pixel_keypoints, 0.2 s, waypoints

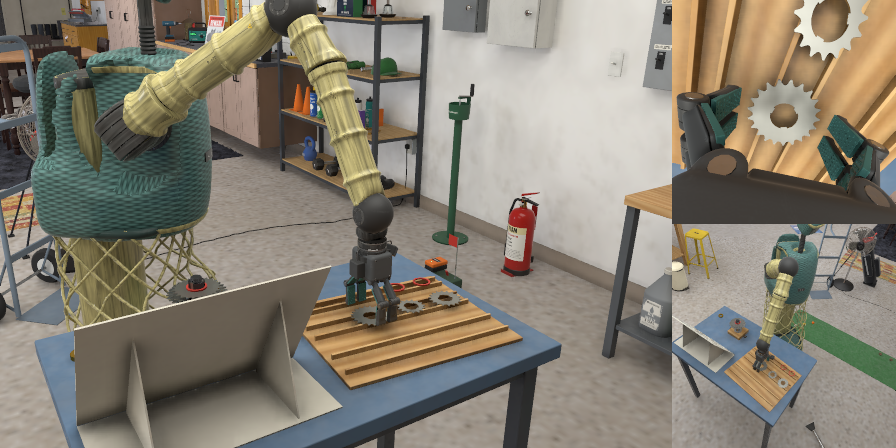R 78 193 1441, 0 94 34, 53 29 -79, 105. Base. Camera 716, 1 -94 -35

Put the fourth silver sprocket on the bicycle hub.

R535558501518614502550647502 B500500500
